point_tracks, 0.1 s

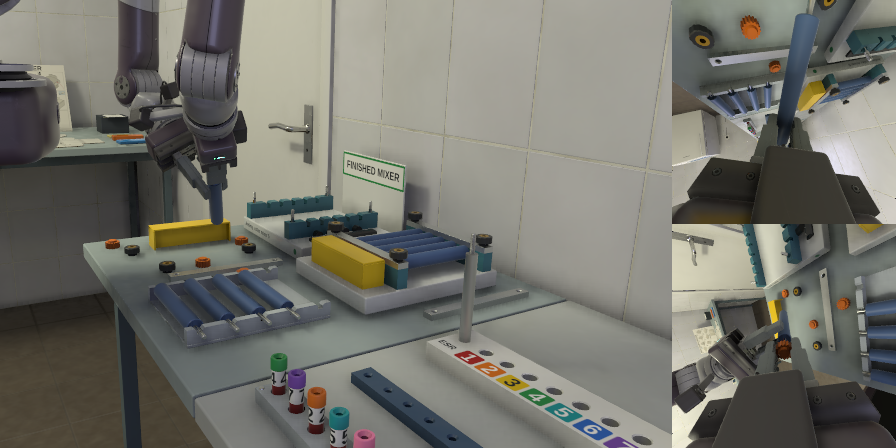R -183 -84 927, -15 43 89, 30 88 -37, 22. L -196 -62 984, 61 75 -26, 78 -51 36, 21. Base. Camera 339, 3 -97 -25
0: (209.9, 121.0, 0.820)
1: (209.5, 155.2, 0.935)
2: (216.0, 178.9, 0.919)
10: (170.8, 130.3, 1.015)
11: (222.4, 177.8, 0.991)
12: (200.6, 190.2, 0.977)
base: (0.000, 0.000, 0.000)

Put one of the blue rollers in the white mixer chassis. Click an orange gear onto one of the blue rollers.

0: (210.0, 126.2, 0.831)
1: (211.1, 165.2, 0.942)
2: (214.3, 176.7, 0.935)
10: (171.0, 130.0, 1.014)
11: (217.3, 180.4, 0.986)
12: (206.3, 186.7, 0.979)
